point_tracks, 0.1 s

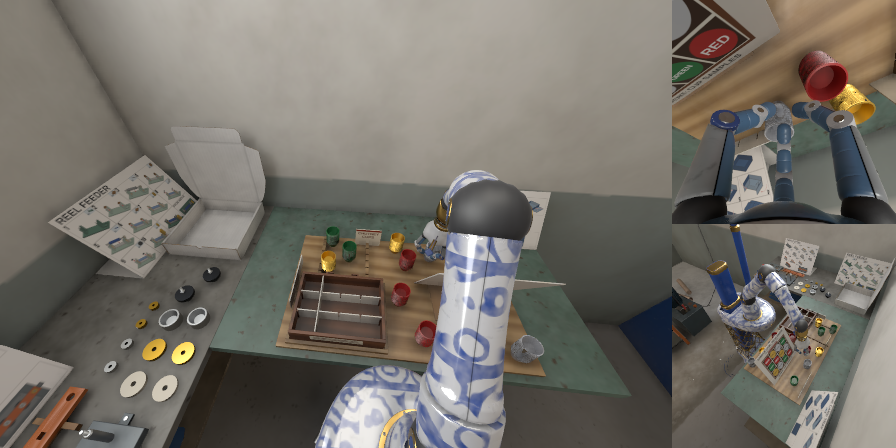R 317 91 819, 2 61 79, -43 -71 56, 22, tips 0 -19 147, 16 10 147, -16 9 146. Base. Camera 1566, 0 -73 -68
0: (439.7, 229.1, 0.724)
1: (432.3, 254.8, 0.808)
2: (424.3, 245.2, 0.831)
3: (0.000, -0.019, 0.147)
4: (0.016, 0.010, 0.147)
5: (-0.016, 0.009, 0.146)
base: (0.000, 0.000, 0.000)

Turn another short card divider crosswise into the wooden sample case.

0: (457.9, 223.4, 0.743)
1: (449.7, 248.4, 0.828)
2: (439.7, 240.2, 0.849)
5: (-0.016, 0.009, 0.147)
